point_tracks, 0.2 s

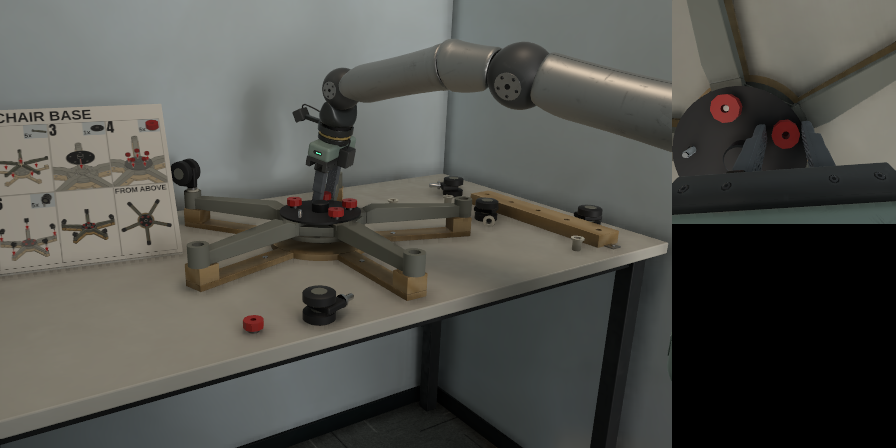R -24 -60 1326, -17 87 46, 50 -33 80, 39. Camera 427, 1 -95 -30
0: (332.7, 138.8, 1.271)
1: (315.4, 198.0, 1.302)
2: (330.4, 189.6, 1.349)

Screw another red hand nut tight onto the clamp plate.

0: (333.1, 138.7, 1.271)
1: (316.3, 198.1, 1.302)
2: (330.3, 189.3, 1.351)
